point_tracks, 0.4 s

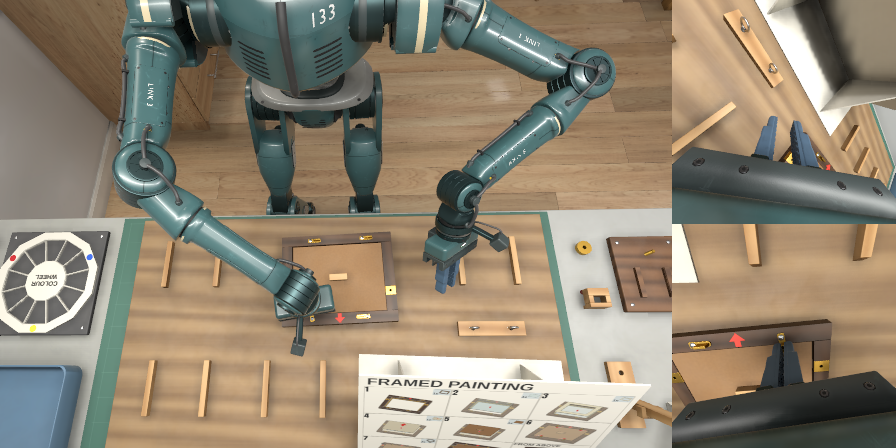R -55 187 871, 5 35 94, -98 18 -2, 3. L 221 119 817, 3 85 53, -75 37 -55, 20. Base. Camera 923, -5 -35 -94
0: (302.4, 300.0, 0.759)
1: (314.6, 308.6, 0.871)
2: (304.0, 310.6, 0.871)
10: (452.0, 232.5, 0.754)
11: (438.5, 286.6, 0.806)
12: (450.3, 277.7, 0.828)
base: (0.000, 0.000, 0.000)

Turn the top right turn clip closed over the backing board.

0: (303.1, 300.0, 0.759)
1: (314.6, 309.3, 0.870)
2: (305.4, 309.7, 0.871)
10: (452.0, 233.0, 0.754)
11: (438.5, 287.0, 0.807)
12: (450.3, 278.1, 0.829)
